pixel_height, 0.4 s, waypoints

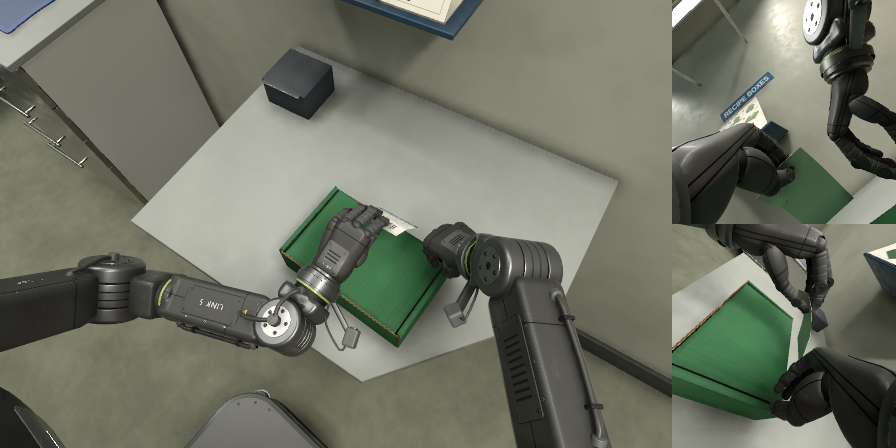R 114 633 247, 9 100 2, -56 4 83, 9, tips 13 29 105, 17 50 105, 4 50 105, -10 51 102, -23 52 92. L 18 568 290, 53 50 68, -30 86 -40, 0, tips 13 -38 103, 18 -47 105, 3 -47 105, -10 -46 101, -23 -44 92. Base. Camera 751, -7 89 46, 100 8 0

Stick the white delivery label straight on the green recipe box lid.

R441265117500500500501t500501500i500500500m500500500r500500500l500500500 L381228182500501500500t500493497i500507497m500503498r499500500l499500500
